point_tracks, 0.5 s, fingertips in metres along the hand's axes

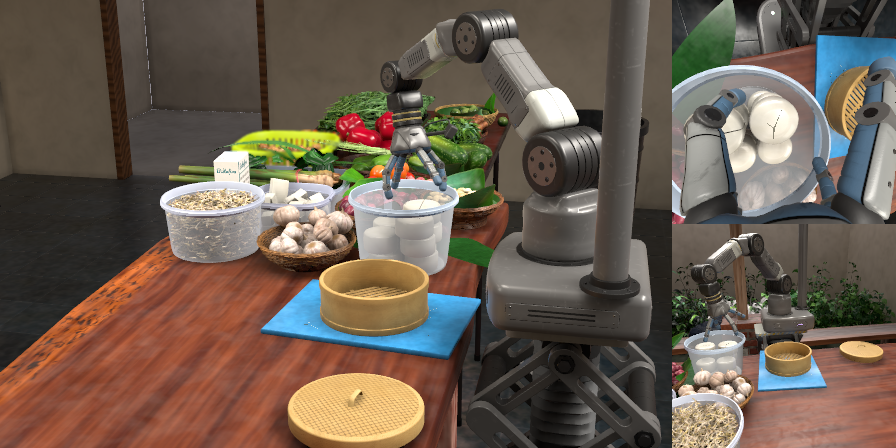R 161 -69 1915, 13 99 6, -92 14 -37, 106, tips 0 -60 123, 96 0 108, 0 60 124, -96 0 108. Camera 726, -2 -95 -32
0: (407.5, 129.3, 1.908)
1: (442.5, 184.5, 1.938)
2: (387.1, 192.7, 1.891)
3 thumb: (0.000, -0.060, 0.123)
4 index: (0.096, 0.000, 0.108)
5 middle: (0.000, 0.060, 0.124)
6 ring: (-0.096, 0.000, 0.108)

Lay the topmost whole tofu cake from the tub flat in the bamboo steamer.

0: (405.7, 148.3, 1.926)
1: (432.9, 203.9, 1.950)
2: (393.3, 210.0, 1.916)
3 thumb: (0.000, -0.044, 0.125)
4 index: (0.093, 0.000, 0.111)
5 middle: (0.000, 0.030, 0.122)
6 ring: (-0.093, 0.000, 0.111)
